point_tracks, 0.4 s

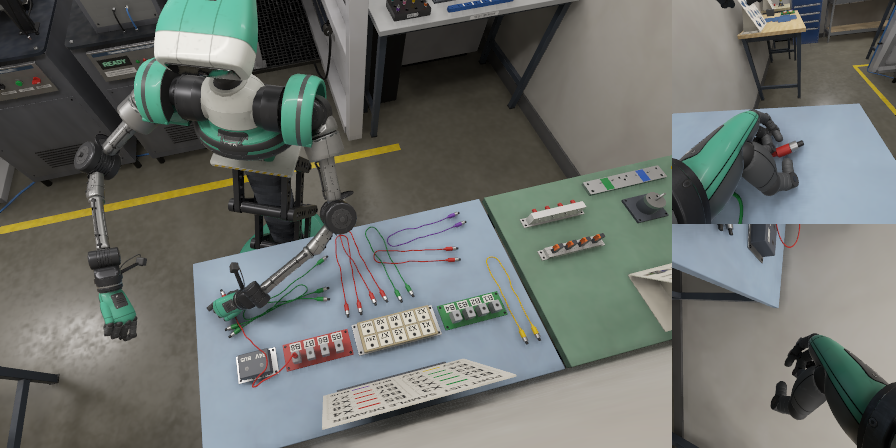R -608 307 1000, -43 84 34, 79 53 -31, 14, tips 17 26 106, 17 67 108, 6 43 74, -10 40 66, -21 39 59. L -373 252 1210, -24 5 97, 84 -48 23, 17, tips 18 -25 106, 17 -69 107, 6 -43 74, -10 -40 66, -22 -39 60. Base. Camera 2021, -3 -47 -88
0: (126.6, 300.5, 0.959)
1: (112.8, 329.5, 1.005)
2: (120.2, 337.2, 0.995)
3: (0.017, 0.026, 0.106)
4: (0.017, 0.067, 0.108)
5: (0.006, 0.043, 0.074)
6: (-0.010, 0.040, 0.066)
7: (-0.021, 0.039, 0.059)
10: (222.1, 304.0, 1.094)
11: (229.3, 294.9, 1.215)
12: (219.3, 300.7, 1.206)
13: (0.018, -0.025, 0.106)
14: (0.017, -0.069, 0.107)
15: (0.006, -0.043, 0.074)
16: (-0.010, -0.040, 0.066)
17: (-0.022, -0.039, 0.060)
base: (0.000, 0.000, 0.000)

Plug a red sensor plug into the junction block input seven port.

0: (126.4, 300.8, 0.959)
1: (112.7, 329.8, 1.005)
2: (120.1, 337.5, 0.995)
6: (-0.010, 0.041, 0.065)
10: (222.6, 304.1, 1.098)
11: (228.7, 295.8, 1.217)
12: (221.1, 300.2, 1.211)
13: (0.017, -0.030, 0.107)
14: (0.017, -0.061, 0.107)
17: (-0.021, -0.039, 0.060)
